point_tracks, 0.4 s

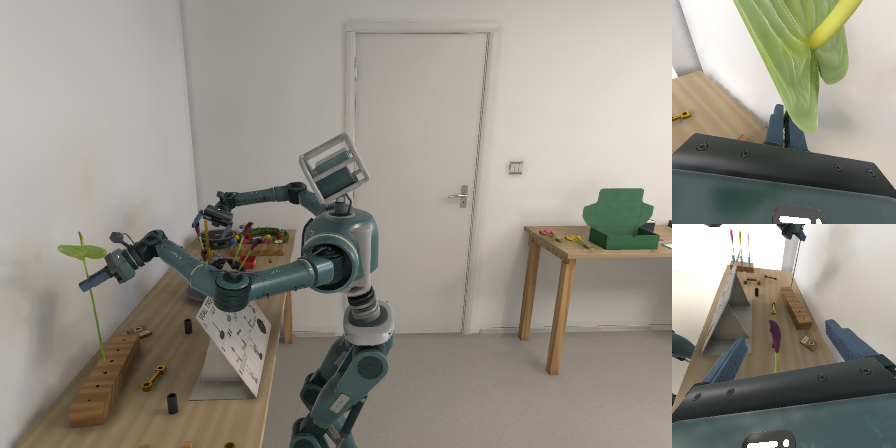R -502 23 1755, -18 58 -79, -93 -37 -6, 110. L -665 164 1181, -78 53 -35, -56 -30 77, 4. Base. Camera 837, 0 -96 -28
0: (219.4, 211.8, 1.850)
1: (223.2, 235.0, 1.759)
2: (192.1, 222.9, 1.752)
10: (126.8, 259.6, 1.223)
11: (83.8, 282.8, 1.190)
12: (84.9, 286.6, 1.171)
base: (0.000, 0.000, 0.000)

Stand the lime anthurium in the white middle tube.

0: (219.5, 211.7, 1.851)
1: (223.3, 235.0, 1.760)
2: (192.2, 222.8, 1.752)
10: (139.4, 238.7, 1.303)
11: (99.2, 259.5, 1.270)
12: (100.5, 262.9, 1.250)
